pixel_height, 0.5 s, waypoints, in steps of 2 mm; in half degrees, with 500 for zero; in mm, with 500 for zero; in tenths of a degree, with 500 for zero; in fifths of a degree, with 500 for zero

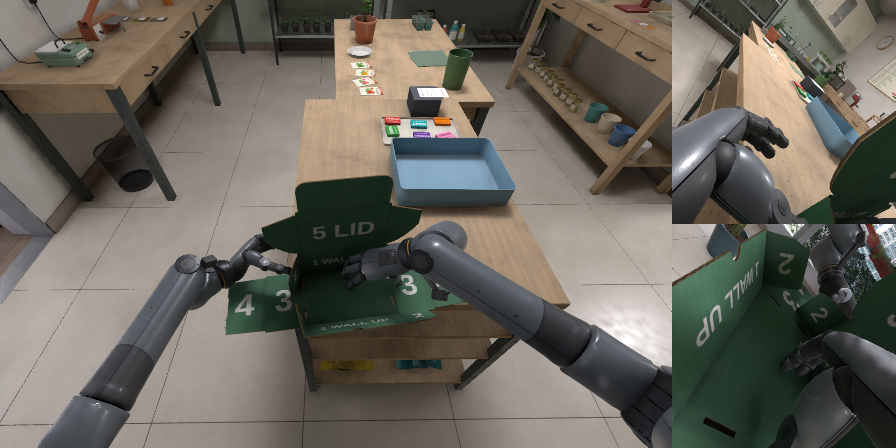R 87 640 384, -4 97 23, -100 -4 1, 96, tips 18 -12 121, 28 99 125, 6 108 124, -18 106 121. L -116 603 441, 98 18 5, 6 -9 -99, 88, tips 17 7 123, 28 -97 125, 6 -97 125, -17 -97 121. Base. Head 0 49. Camera 1438, 0 75 66, 100 0 0

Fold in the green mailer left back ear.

R372283392500500499488t498505501i499492502m500500500r500500500 L292250418497504496498t502498500i500500500m500500500r500500500 B500500500
